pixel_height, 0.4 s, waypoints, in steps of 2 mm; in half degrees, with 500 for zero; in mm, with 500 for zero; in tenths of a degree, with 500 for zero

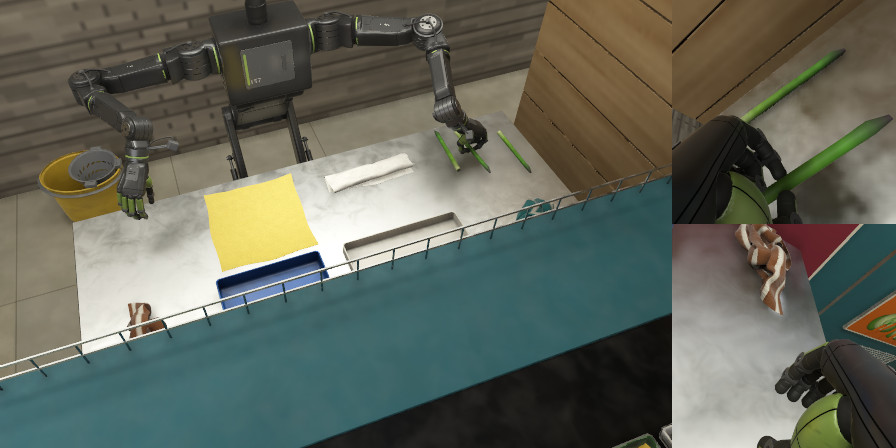R -558 1197 1062, -1 100 -1, -17 -2 -98, 42, tips 15 18 125, 21 75 126, 4 75 125, -13 76 122, -27 78 109. L 402 1274 1349, 0 100 1, -92 0 -39, 4, tips 18 -33 106, 18 -59 108, 7 -45 65, -10 -42 58, -21 -41 52. Base. Camera 2164, -2 77 64, 100 2 0

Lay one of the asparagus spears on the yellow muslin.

R146207483500500500501i500500500m500500500r500500500l500500500 L461149456500513501496t500499499i501504499m500500500r500500500l500500500 B500500500
